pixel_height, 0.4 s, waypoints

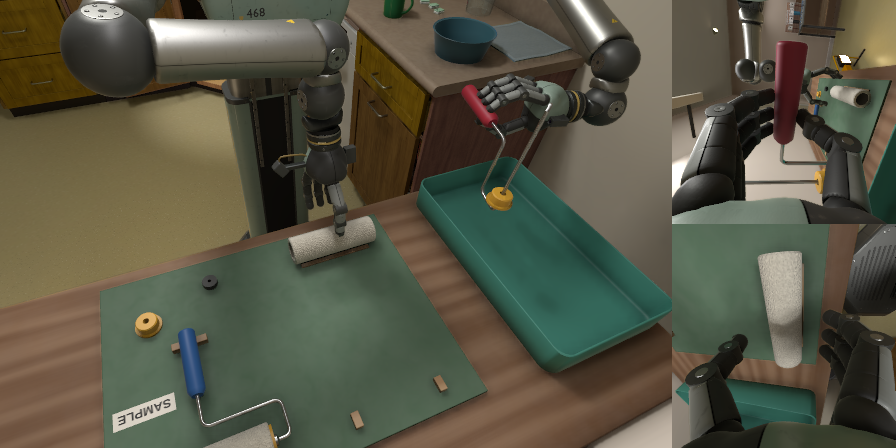R 6 573 552, 8 98 -19, -37 21 91, 88, tips 0 -53 145, 23 51 147, 0 52 147, -23 51 147. L 294 401 658, -99 -1 -14, -1 100 0, 21, tips 0 22 144, 23 -17 146, 0 -17 146, -23 -17 146. Base. Camera 677, 2 74 67, 100 -3 0

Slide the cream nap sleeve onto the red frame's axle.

R331226066500500500490t500506500i500493500m500496500r500493500 L487109276500500500485t500468484i500517493m500517493r500517493 B500500500
